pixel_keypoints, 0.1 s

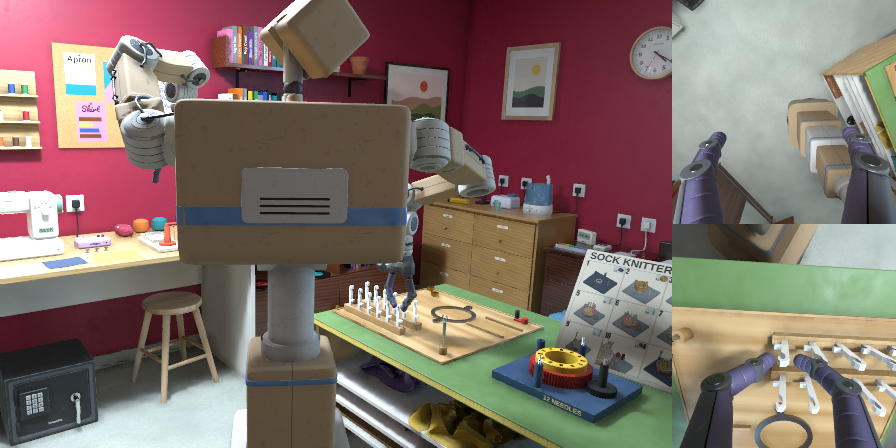R 177 227 1553, -2 98 19, -61 -16 77, 20, tips 0 -19 145, 0 18 146. L -421 -125 1527, -3 98 19, 99 0 12, 126, tips 0 75 146, 0 -74 147. Base. Camera 1380, 2 -98 -19

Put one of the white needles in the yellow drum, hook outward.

R564557500566621502558616498t500503500i500496500
